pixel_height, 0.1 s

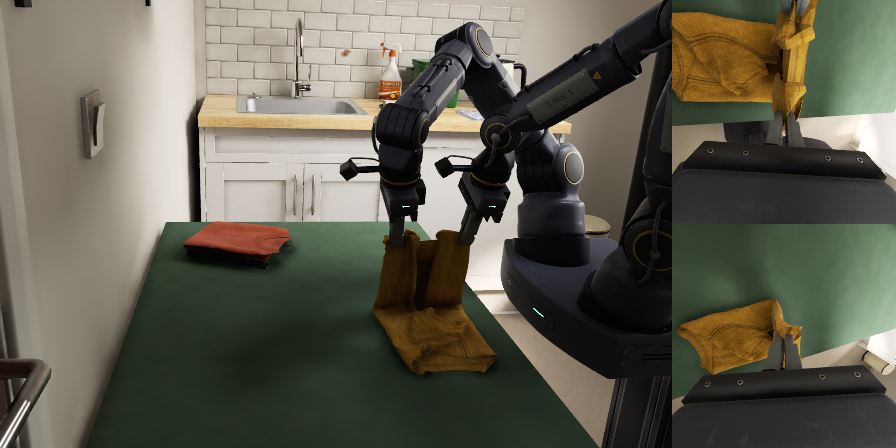R 125 385 1084, 5 95 31, -12 -30 95, 4. L 256 385 1102, -14 95 28, -12 -30 95, 4. Base. Camera 551, 1 32 95, 100 -4 0

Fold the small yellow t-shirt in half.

R399249156506500501496 L471248156505500501496 B500500500
